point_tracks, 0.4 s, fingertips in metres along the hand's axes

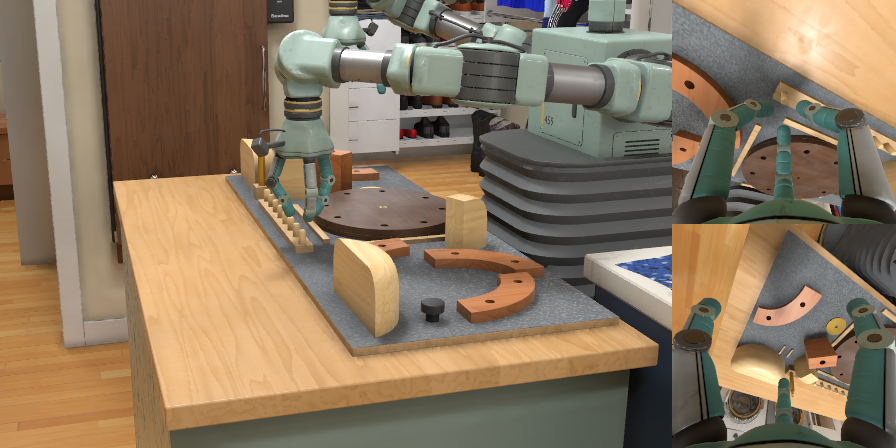R 16 -291 1999, 1 96 28, 27 26 -93, 142, tips 0 -82 147, 71 41 147, -71 41 147. L -50 -24 1516, 1 96 28, -96 -7 27, 30, tips 0 25 146, 19 -11 147, -19 -11 147. Base. Camera 479, 0 -96 -28
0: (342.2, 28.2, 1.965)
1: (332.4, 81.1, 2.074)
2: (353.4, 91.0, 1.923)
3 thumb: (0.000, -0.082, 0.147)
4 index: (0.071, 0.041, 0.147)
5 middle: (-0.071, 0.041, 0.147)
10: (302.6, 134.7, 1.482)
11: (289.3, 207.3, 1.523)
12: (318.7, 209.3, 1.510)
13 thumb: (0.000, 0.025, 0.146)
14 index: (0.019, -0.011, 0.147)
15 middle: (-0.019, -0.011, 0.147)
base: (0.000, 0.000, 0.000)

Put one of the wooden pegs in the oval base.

0: (342.0, 28.1, 1.965)
1: (332.2, 80.9, 2.074)
2: (353.1, 90.9, 1.924)
10: (299.9, 140.8, 1.484)
11: (295.0, 214.0, 1.519)
12: (306.9, 214.8, 1.514)
13 thumb: (0.000, 0.010, 0.142)
14 index: (0.001, -0.002, 0.138)
15 middle: (-0.001, -0.001, 0.138)
base: (0.000, 0.000, -0.001)
